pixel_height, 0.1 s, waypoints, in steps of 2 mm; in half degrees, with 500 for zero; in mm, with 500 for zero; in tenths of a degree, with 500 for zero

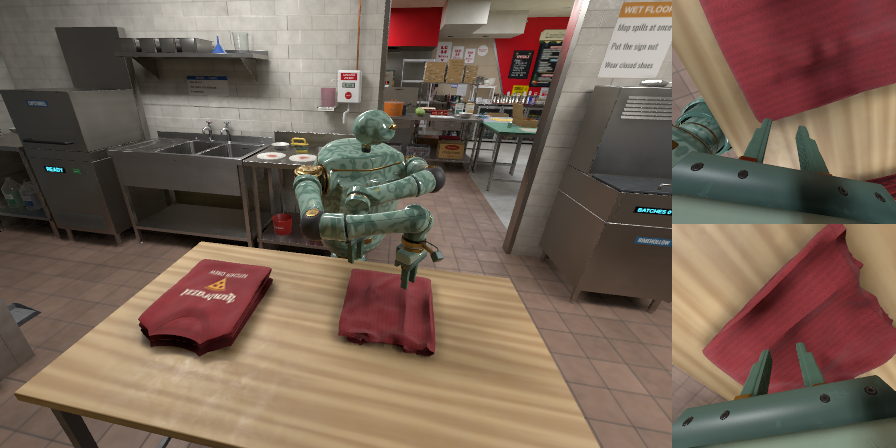R 230 558 759, 1 100 0, -66 0 -75, 35. L 76 556 892, 0 100 -1, -67 0 -74, 35. Base. Camera 1467, 1 43 90, 100 -2 0

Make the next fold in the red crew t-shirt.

R407280455500499500500 L354256456500501500500 B462427635
